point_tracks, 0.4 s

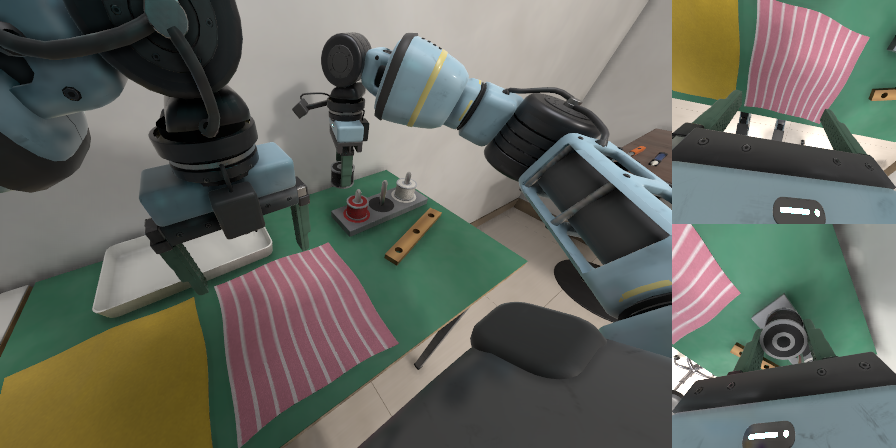R 16 -114 506, -1 75 66, -15 -66 74, 53. L -95 40 263, 0 74 67, 85 -35 39, 110. Base. Camera 1144, 0 -74 -67
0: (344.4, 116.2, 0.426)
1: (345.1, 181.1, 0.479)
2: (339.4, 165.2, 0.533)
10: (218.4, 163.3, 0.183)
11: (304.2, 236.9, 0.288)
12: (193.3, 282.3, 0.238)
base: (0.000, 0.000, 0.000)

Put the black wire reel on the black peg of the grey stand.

0: (386.0, 103.4, 0.430)
1: (385.5, 167.4, 0.489)
2: (370.1, 155.9, 0.531)
10: (218.2, 162.8, 0.183)
11: (304.1, 236.7, 0.288)
12: (192.9, 282.1, 0.238)
